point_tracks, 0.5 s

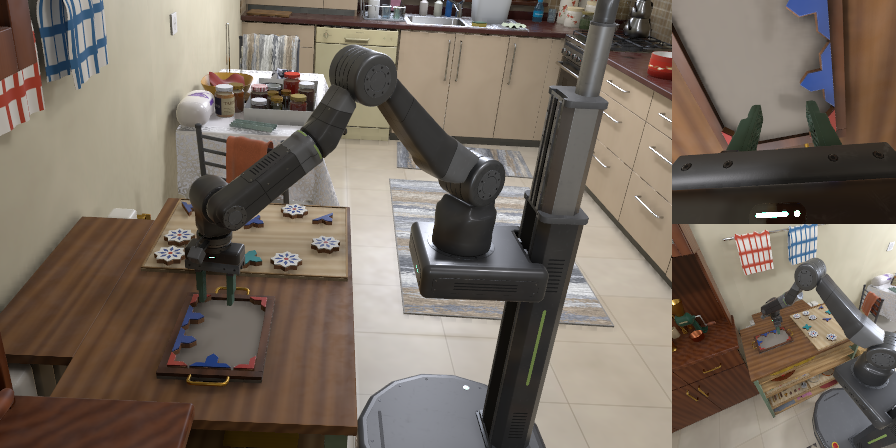R -246 151 1310, -5 90 44, -99 -11 10, 48. Base. Camera 787, 5 -90 -44
0: (213.9, 244.6, 1.257)
1: (231.7, 297.9, 1.306)
2: (199.8, 293.9, 1.313)
base: (0.000, 0.000, 0.000)

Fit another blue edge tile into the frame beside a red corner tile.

0: (248.1, 218.9, 1.359)
1: (262.7, 270.3, 1.404)
2: (234.5, 264.5, 1.420)
